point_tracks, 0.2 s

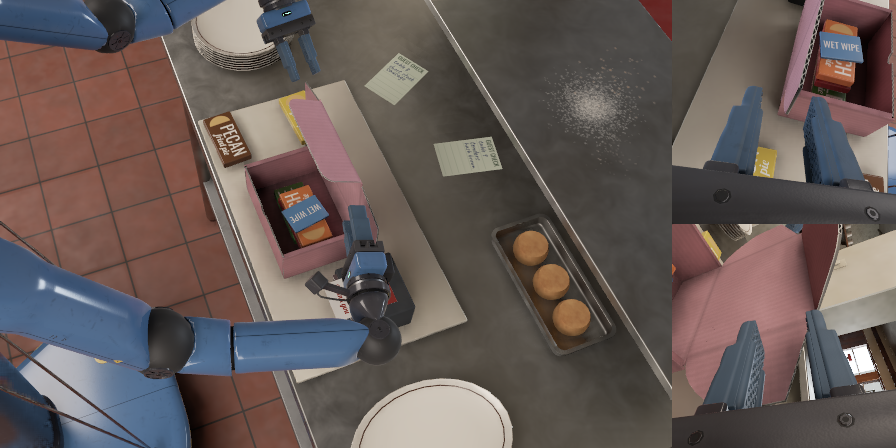R 31 -6 1281, -14 -82 56, 20 -58 -79, 33. L -61 -291 1457, 36 92 14, -88 38 -27, 33. Base. Camera 1327, 4 -50 -86
0: (364.8, 280.6, 1.214)
1: (350.1, 228.2, 1.302)
2: (357.1, 209.8, 1.260)
10: (280.1, 9.4, 1.440)
11: (290.7, 74.7, 1.450)
12: (315.5, 65.6, 1.464)
base: (0.000, 0.000, 0.000)

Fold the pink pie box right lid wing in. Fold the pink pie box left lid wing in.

0: (373.5, 281.0, 1.199)
1: (352.8, 233.1, 1.292)
2: (367.2, 213.0, 1.258)
10: (280.2, 9.5, 1.440)
11: (290.8, 74.8, 1.450)
12: (315.6, 65.7, 1.464)
